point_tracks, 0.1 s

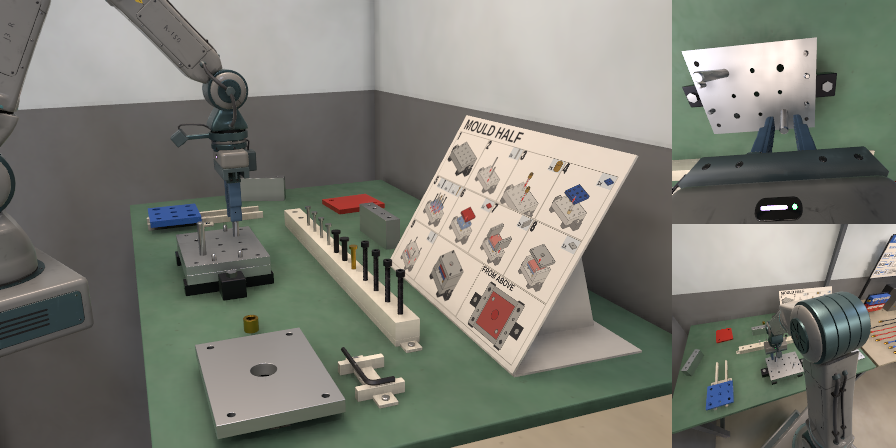R -189 -22 1186, 3 96 28, -32 -26 91, 27. Base. Camera 1263, -3 -96 -29
0: (228.4, 147.1, 1.153)
1: (235.5, 214.4, 1.165)
2: (231.2, 208.4, 1.208)
base: (0.000, 0.000, 0.000)

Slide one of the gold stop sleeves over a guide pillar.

0: (227.9, 139.9, 1.149)
1: (235.0, 207.6, 1.161)
2: (230.7, 201.8, 1.204)
base: (0.000, 0.000, -0.001)
